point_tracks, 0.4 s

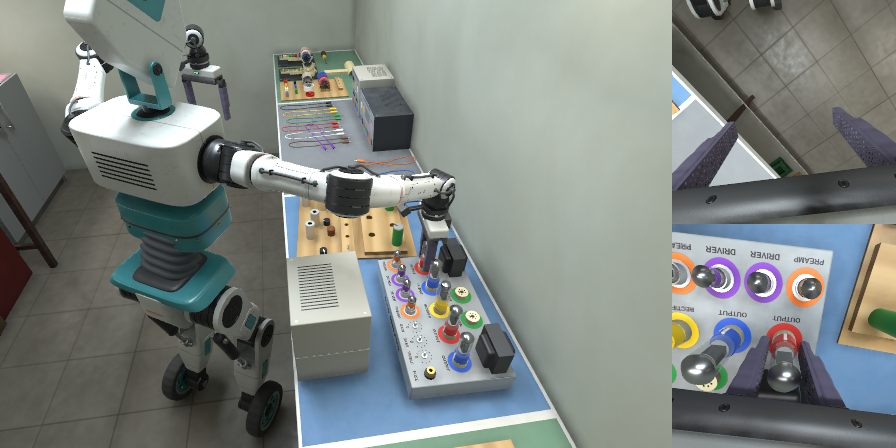R 252 101 1154, 2 76 64, -7 -64 76, 40. L -448 -397 1466, 1 77 64, -93 -23 29, 128. Base. Camera 916, -1 -77 -64
0: (430.3, 226.5, 1.076)
1: (427.1, 266.5, 1.131)
2: (422.1, 251.5, 1.177)
10: (202.3, 78.8, 1.388)
11: (192.7, 108.9, 1.487)
12: (227.3, 115.3, 1.444)
base: (0.000, 0.000, 0.000)

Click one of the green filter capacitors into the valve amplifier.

0: (430.3, 224.3, 1.072)
1: (427.4, 265.5, 1.124)
2: (421.8, 248.8, 1.175)
10: (202.2, 78.9, 1.389)
11: (192.6, 109.1, 1.488)
12: (227.2, 115.4, 1.444)
